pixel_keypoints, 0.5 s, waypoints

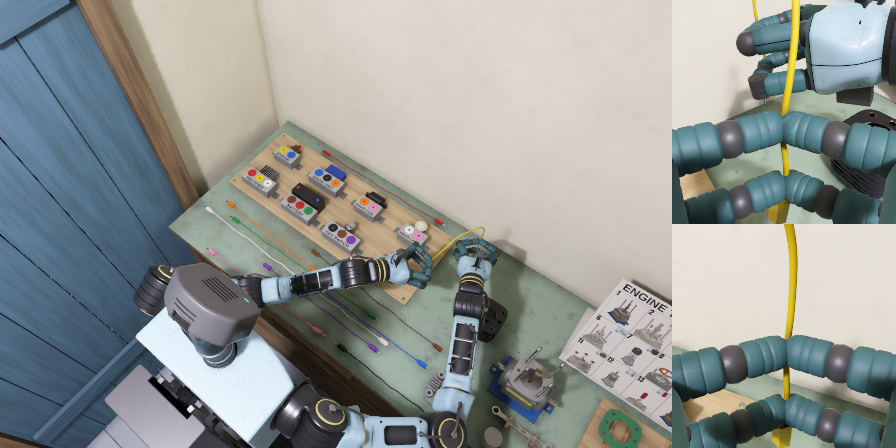R 386 49 1372, 29 -69 66, 96 23 -18, 0, tips 19 -4 109, 19 7 109, -19 6 110, -19 -5 110. L 257 105 1341, 96 -10 27, 23 83 -51, 0, tips 19 5 109, 19 -6 110, -19 -5 110, -19 6 111. Base. Camera 1408, -3 -53 -85

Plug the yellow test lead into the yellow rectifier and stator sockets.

R634574501t500509493i500485487m500485486r500515487 L553566500t500490491i500515487m500515486r500484485 B503577586
